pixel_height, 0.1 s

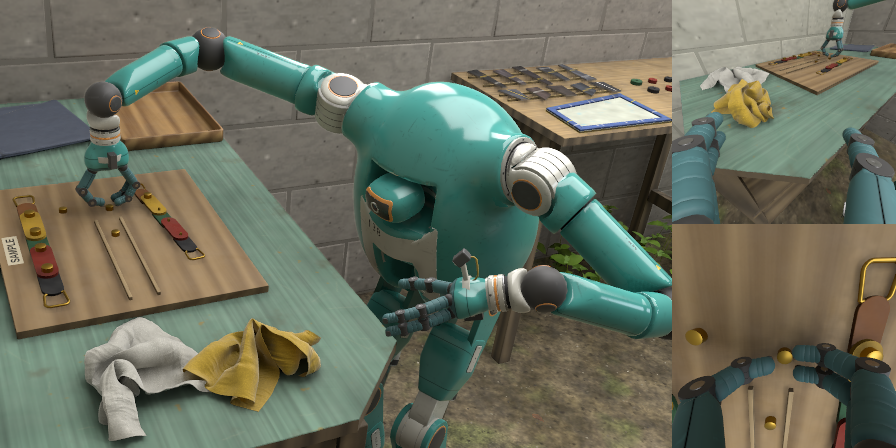R -412 822 1528, 1 100 -1, 84 0 55, 17, tips 0 -18 129, 12 16 131, -12 16 130. L 174 745 1119, -92 33 19, 23 8 97, 126, tips 0 75 145, 12 -74 147, -12 -74 147. Base. Camera 850, 4 48 88, 100 -9 0

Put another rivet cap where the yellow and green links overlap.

R108207019t500501500i500500500m500500500 L399302104 B500500500
